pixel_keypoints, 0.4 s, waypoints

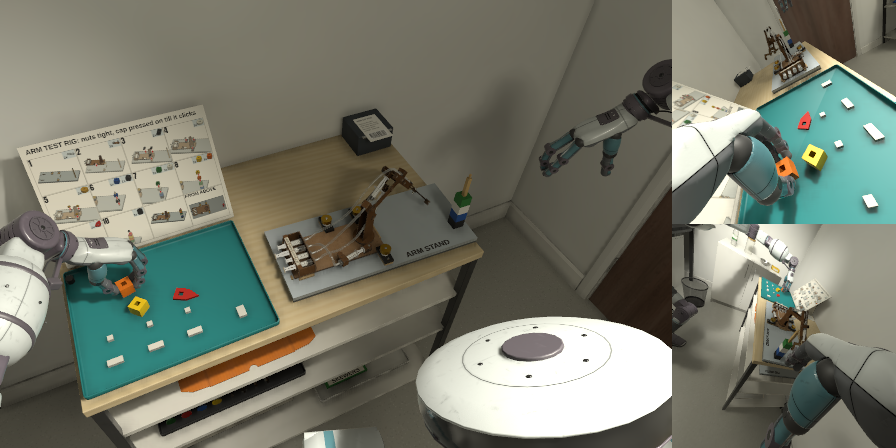R 576 -131 1209, -4 67 75, -100 -2 -4, 119, tips 21 -14 152, 30 130 154, 6 130 155. L -482 135 1152, -4 66 75, -79 44 -43, 25, tips 22 -35 153, 33 -81 154, 9 -80 154. Base. Camera 1015, 4 -67 -75

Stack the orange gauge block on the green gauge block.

R760357500t500500500i500500500m500500500 L268523477278579482291570476t501487497i499506498m500506498 B500500500
